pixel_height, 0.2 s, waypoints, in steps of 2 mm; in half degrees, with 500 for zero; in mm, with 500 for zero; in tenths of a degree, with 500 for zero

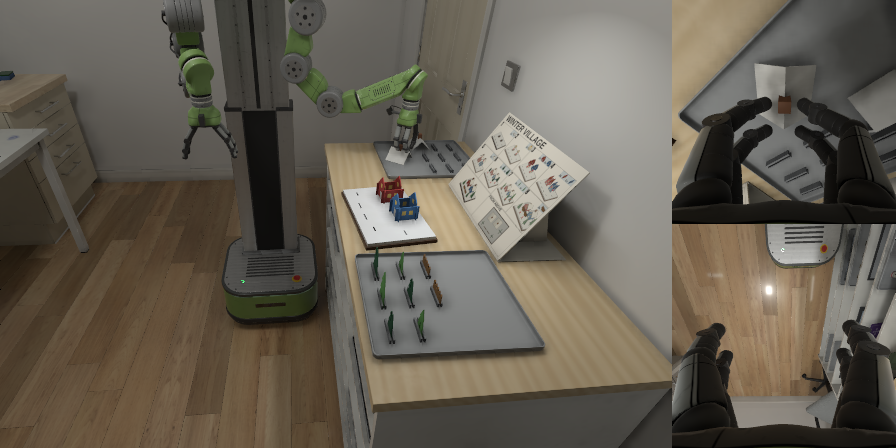R -378 517 1130, 0 100 0, 99 0 11, 126, tips 18 -74 147, 18 74 147, -18 74 147, -18 -74 147. L 281 601 1409, -1 100 0, 55 1 84, 27, tips 19 22 146, 18 -22 147, -18 -22 147, -18 22 146. Base. Camera 1524, 1 57 82, 100 -3 0

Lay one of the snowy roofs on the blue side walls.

R210151503 L404145461500500500496t500496500i500505500m500505500r500496500
